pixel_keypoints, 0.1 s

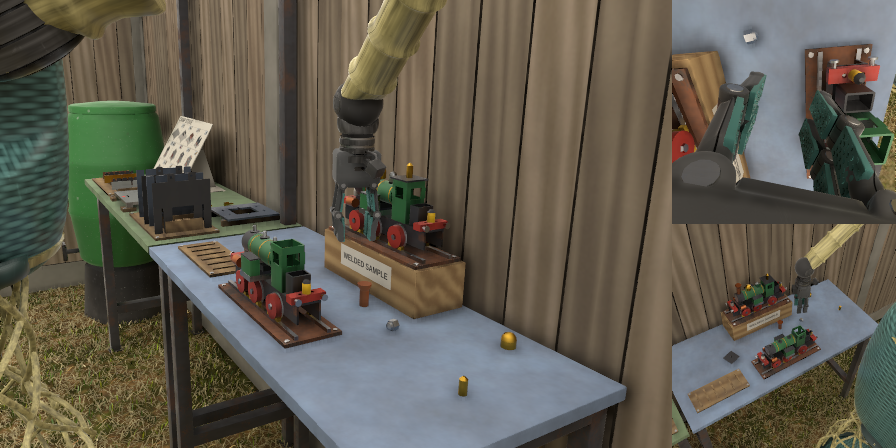R 35 9 1099, -2 97 26, -99 2 -17, 45. Base. Camera 484, 2 -97 -26

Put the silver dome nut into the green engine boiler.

R527424493543518492508518498 B500500500
